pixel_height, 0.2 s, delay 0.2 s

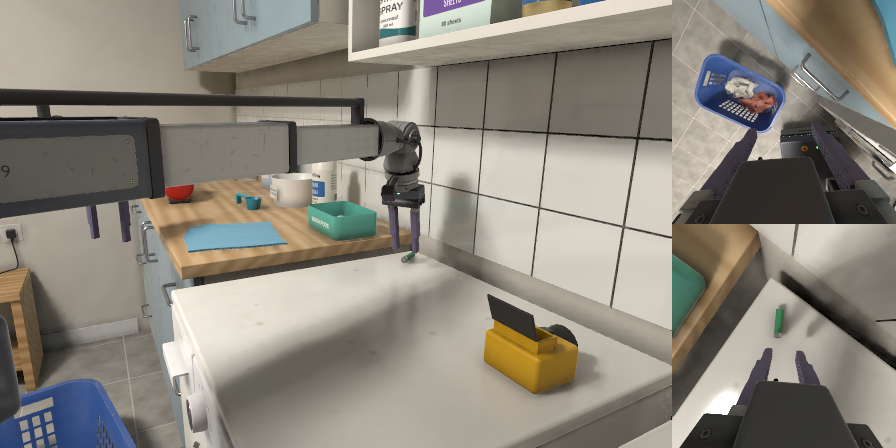R 152 289 961, 11 98 18, 85 0 -53, 34. L -532 294 1054, 0 100 0, 95 0 -31, 80. Camera 339, 0 24 97, 100 0 0

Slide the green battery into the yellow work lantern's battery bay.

R410238050 L110234045
